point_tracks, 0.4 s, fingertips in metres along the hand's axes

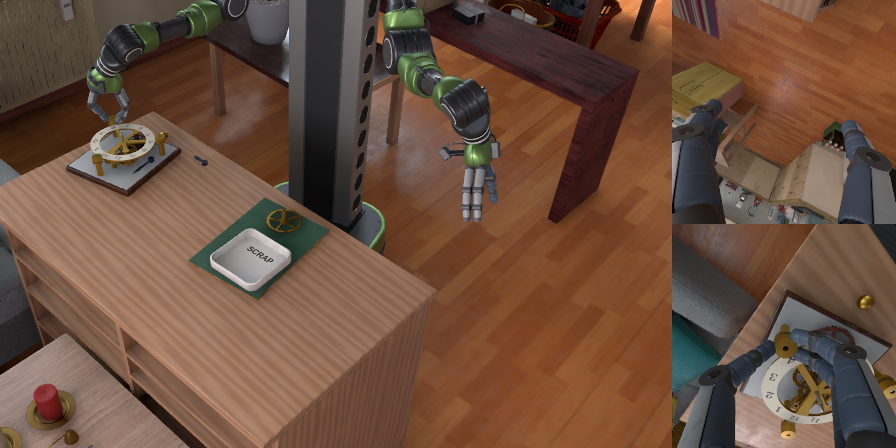R -613 -293 2068, -3 74 67, 100 -1 6, 16, tips 0 -17 144, 12 15 146, -12 16 146. L 309 -40 1585, 11 96 25, 47 -28 84, 126, tips 0 75 145, 12 -74 147, -12 -74 147. Base. Camera 2073, 4 -74 -67
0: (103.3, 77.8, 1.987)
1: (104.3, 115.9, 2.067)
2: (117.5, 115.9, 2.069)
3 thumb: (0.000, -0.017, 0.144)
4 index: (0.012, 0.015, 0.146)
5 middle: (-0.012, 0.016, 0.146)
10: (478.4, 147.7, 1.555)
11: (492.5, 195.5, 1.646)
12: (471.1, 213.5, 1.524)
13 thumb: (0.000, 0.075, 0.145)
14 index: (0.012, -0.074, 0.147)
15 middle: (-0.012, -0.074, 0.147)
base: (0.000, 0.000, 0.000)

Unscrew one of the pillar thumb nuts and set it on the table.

0: (103.8, 77.6, 1.986)
1: (107.2, 116.8, 2.062)
2: (114.5, 114.8, 2.071)
3 thumb: (0.000, -0.003, 0.138)
4 index: (0.012, 0.005, 0.142)
5 middle: (-0.012, 0.005, 0.142)
10: (478.6, 147.8, 1.555)
11: (492.5, 195.6, 1.646)
12: (471.2, 213.6, 1.524)
